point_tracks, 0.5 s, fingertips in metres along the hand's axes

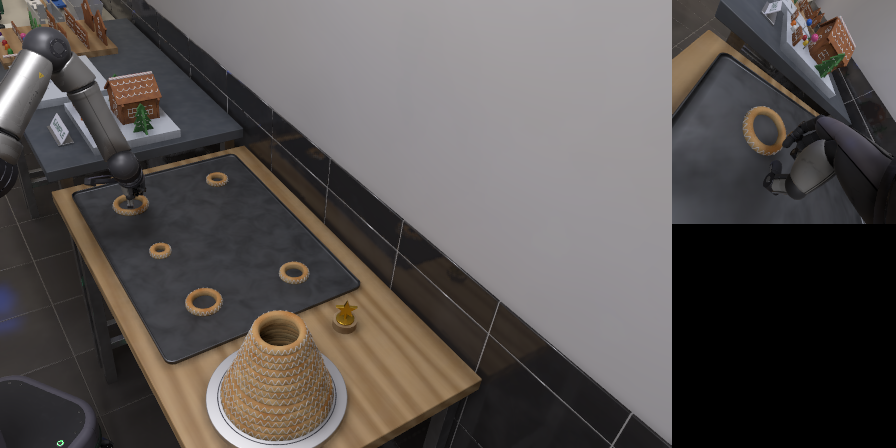R -531 -57 1615, -8 80 60, -9 -60 79, 13, tips 14 21 91, 14 57 92, 5 36 62, -9 33 55. Base. Camera 1022, 9 -80 -60
0: (126.8, 162.0, 1.543)
1: (131.2, 204.9, 1.602)
2: (133.4, 197.7, 1.628)
3 thumb: (0.014, 0.021, 0.091)
4 index: (0.014, 0.057, 0.092)
5 middle: (0.005, 0.036, 0.062)
6 ring: (-0.009, 0.033, 0.055)
base: (0.000, 0.000, 0.000)

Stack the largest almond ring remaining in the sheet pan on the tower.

0: (122.3, 169.8, 1.573)
1: (127.0, 211.6, 1.632)
2: (128.4, 204.3, 1.658)
5 middle: (0.005, 0.037, 0.062)
6 ring: (-0.009, 0.033, 0.056)
